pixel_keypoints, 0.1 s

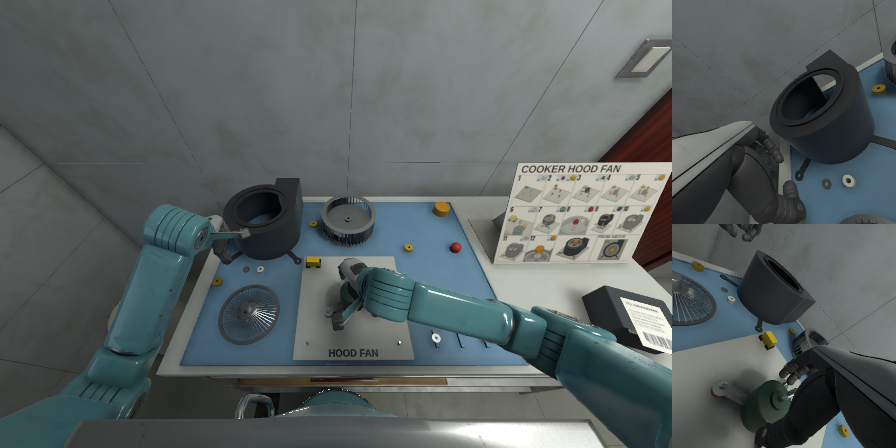R 39 163 556, 2 65 76, -31 -72 63, 71, tips 15 4 124, 24 89 126, 6 89 126. L -274 63 563, 1 66 75, 42 68 -60, 18, tips 17 -23 106, 17 -68 107, 6 -43 74. Base. Head 0 49. Camera 1405, 0 -66 -75

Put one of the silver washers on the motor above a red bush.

R525549477529614480515565481t500500500i500500500m500500500 L380499579402551568394536565t500500501i499499501m500499501 B500500500 E499501
